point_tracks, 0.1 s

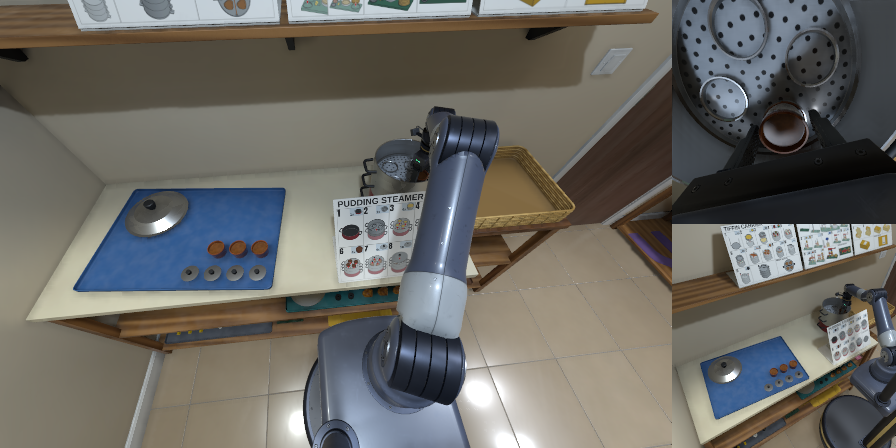R 304 -171 906, 0 58 81, 72 -56 40, 70. Base. Head -6 54. Camera 1593, 0 -58 -81
0: (428.5, 148.8, 0.809)
1: (411.0, 182.1, 0.888)
2: (425.5, 170.1, 0.924)
base: (0.000, 0.000, 0.000)
head: (-0.101, 0.949)

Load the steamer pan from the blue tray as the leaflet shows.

0: (429.0, 147.5, 0.804)
1: (411.4, 181.1, 0.884)
2: (425.9, 169.0, 0.920)
head: (-0.100, 0.949)
